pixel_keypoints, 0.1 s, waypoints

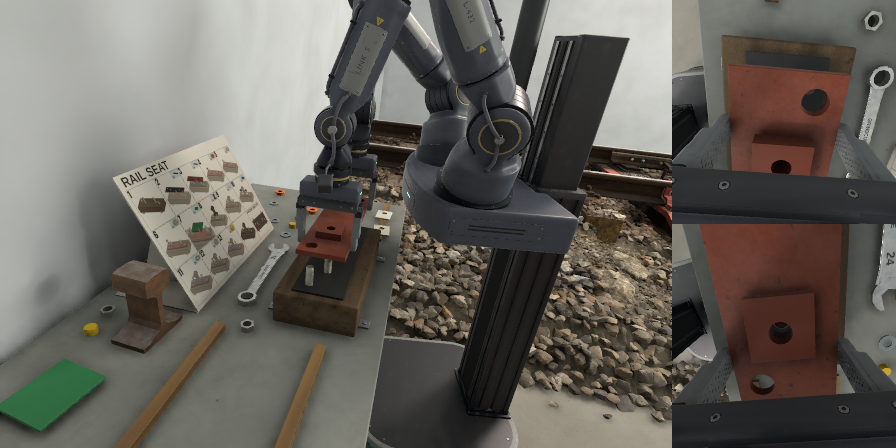R 32 -55 969, -8 91 41, -97 -16 17, 96. L -17 31 773, -7 91 41, -97 -16 17, 96. Base. Camera 514, 8 -91 -42

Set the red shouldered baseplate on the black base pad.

R516400504532475505491465504 L494442504465521504516533504 B500499500
